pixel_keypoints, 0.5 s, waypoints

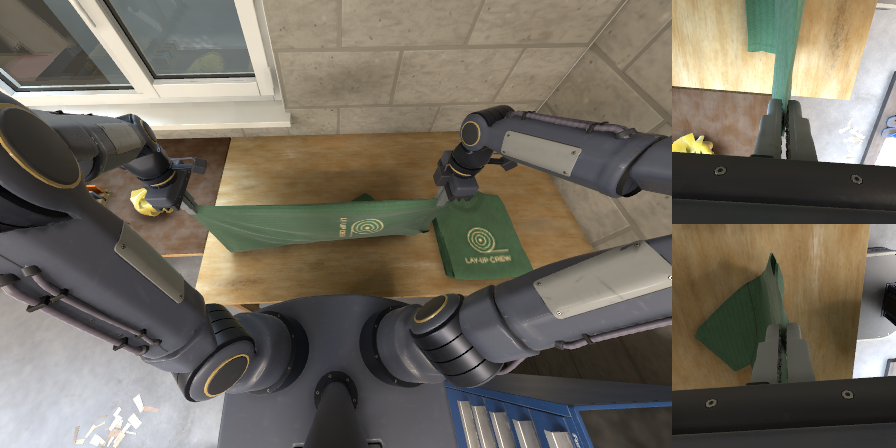R 270 -63 632, -1 48 88, 4 87 -48, 4. L -365 -40 620, 0 48 88, 4 88 -48, 4. Base. Head -2 61. Camera 1584, 0 -48 -87

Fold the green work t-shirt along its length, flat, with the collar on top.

R620441534600485516603492520 L333455534358505521361498517 B500500500 E500500
